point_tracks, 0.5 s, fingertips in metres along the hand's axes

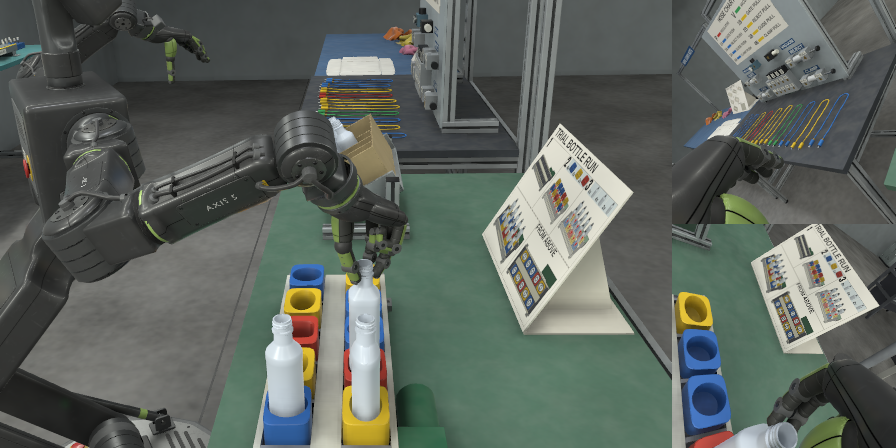R 37 60 898, 4 91 40, 70 -31 64, 15, tips 16 32 124, 24 62 125, 6 61 125, -10 43 56, -22 41 51. L -380 -401 1767, 23 78 59, -62 58 -52, 96, tips 15 12 123, 21 -106 124, 4 -106 125, -13 -107 122, -28 -104 102. Base. Camera 654, -2 -92 -39
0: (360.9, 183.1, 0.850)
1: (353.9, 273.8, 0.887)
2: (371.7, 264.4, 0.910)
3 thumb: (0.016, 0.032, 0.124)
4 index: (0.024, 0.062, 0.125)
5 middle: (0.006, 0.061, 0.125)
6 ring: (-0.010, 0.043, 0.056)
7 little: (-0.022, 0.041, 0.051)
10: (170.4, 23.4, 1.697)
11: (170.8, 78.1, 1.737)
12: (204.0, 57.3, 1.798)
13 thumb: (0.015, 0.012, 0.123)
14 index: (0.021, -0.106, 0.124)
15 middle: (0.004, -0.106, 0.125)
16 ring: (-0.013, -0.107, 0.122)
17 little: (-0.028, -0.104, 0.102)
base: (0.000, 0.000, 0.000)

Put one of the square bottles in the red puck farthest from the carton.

0: (360.8, 206.2, 0.861)
1: (357.8, 292.6, 0.903)
2: (367.9, 286.9, 0.916)
3 thumb: (0.018, 0.053, 0.116)
4 index: (0.022, 0.050, 0.121)
5 middle: (0.006, 0.051, 0.121)
7 little: (-0.021, 0.041, 0.051)
10: (170.5, 23.5, 1.697)
11: (170.8, 78.1, 1.737)
12: (204.0, 57.4, 1.798)
